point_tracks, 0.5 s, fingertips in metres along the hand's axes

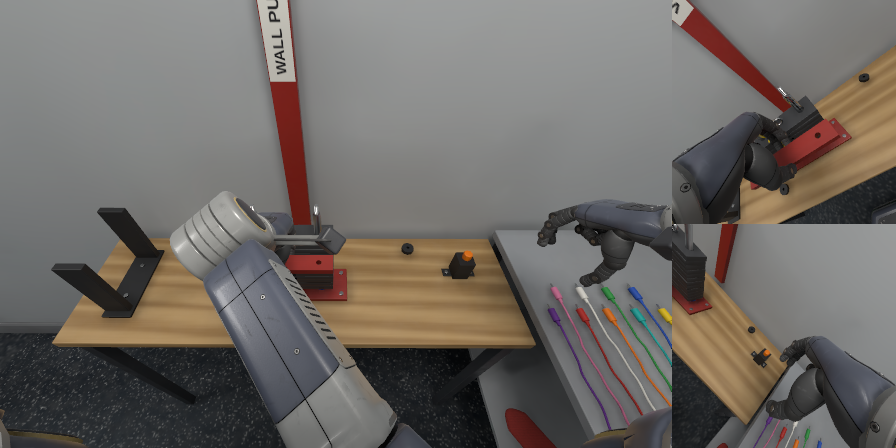R 365 53 451, -1 67 74, -26 -72 65, 63, tips 15 7 124, 24 86 125, 7 86 125, -10 40 66, -21 39 60. L -90 65 501, 0 66 75, -1 75 -66, 26, tips 15 -26 124, 23 -67 125, 6 -67 125, -10 -43 56, -22 -42 51. Base. Head 0 48. Camera 1421, 0 -67 -74
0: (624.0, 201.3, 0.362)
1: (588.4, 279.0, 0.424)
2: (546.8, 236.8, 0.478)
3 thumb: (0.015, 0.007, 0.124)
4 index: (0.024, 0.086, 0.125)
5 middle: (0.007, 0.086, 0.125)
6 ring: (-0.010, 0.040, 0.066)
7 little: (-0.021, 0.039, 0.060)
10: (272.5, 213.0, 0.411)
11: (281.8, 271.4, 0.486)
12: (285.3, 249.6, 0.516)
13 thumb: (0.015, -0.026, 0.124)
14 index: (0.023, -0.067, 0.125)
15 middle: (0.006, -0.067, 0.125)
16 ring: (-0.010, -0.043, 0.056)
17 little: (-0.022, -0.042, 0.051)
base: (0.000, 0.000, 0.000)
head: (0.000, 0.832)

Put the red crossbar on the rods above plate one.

0: (624.1, 201.2, 0.362)
1: (588.6, 278.9, 0.424)
2: (547.0, 236.8, 0.478)
4 index: (0.024, 0.086, 0.126)
10: (269.4, 141.4, 0.416)
11: (280.0, 206.9, 0.496)
12: (282.4, 194.6, 0.517)
13 thumb: (0.019, -0.063, 0.108)
14 index: (0.021, -0.047, 0.118)
15 middle: (0.006, -0.048, 0.117)
17 little: (-0.021, -0.042, 0.052)
head: (0.002, 0.832)
